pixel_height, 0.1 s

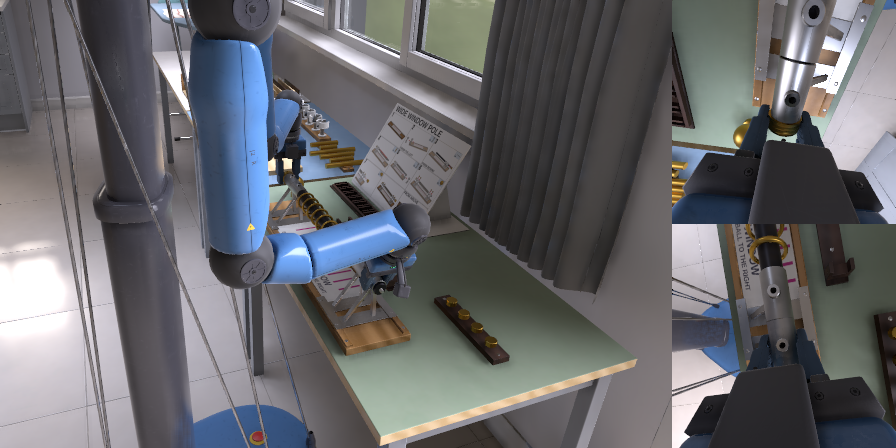R 108 666 1021, -20 86 48, 92 0 38, 33. L -113 672 1559, 0 100 0, -92 0 -38, 38. Base. Camera 781, 2 46 89, 100 -4 0

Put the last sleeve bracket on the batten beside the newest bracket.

R373280115500500500527 L287177109500500500517 B500500500
